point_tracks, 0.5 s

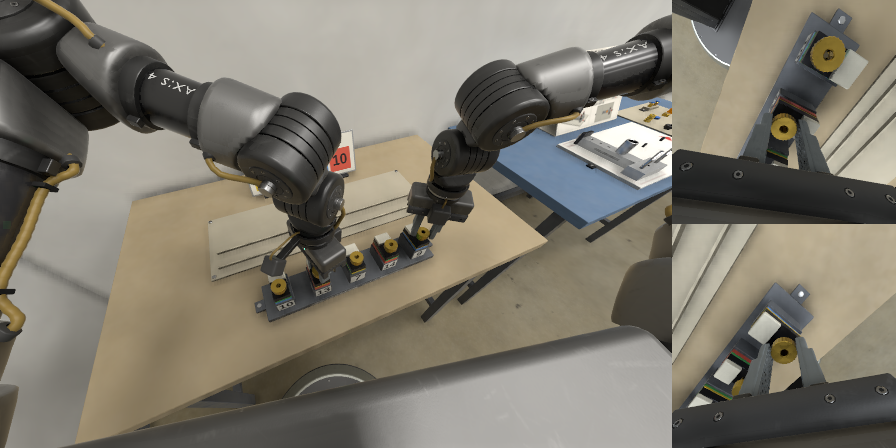R 202 17 517, 0 63 77, 97 19 -15, 29. L -35 93 455, 0 64 77, -61 -61 50, 29. Base. Head -10 50. Camera 1361, 0 -64 -77
0: (441.7, 191.9, 0.424)
1: (411.7, 228.4, 0.521)
2: (433.5, 232.5, 0.513)
10: (313.6, 233.1, 0.362)
11: (311.2, 260.3, 0.467)
12: (324.9, 277.5, 0.442)
base: (0.000, 0.000, 0.000)
head: (-0.173, 0.881)

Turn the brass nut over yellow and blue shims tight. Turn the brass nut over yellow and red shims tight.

0: (441.7, 191.9, 0.424)
1: (418.5, 228.2, 0.521)
2: (426.6, 232.8, 0.513)
10: (313.8, 233.5, 0.361)
11: (317.3, 264.6, 0.460)
12: (318.7, 273.4, 0.448)
head: (-0.175, 0.881)
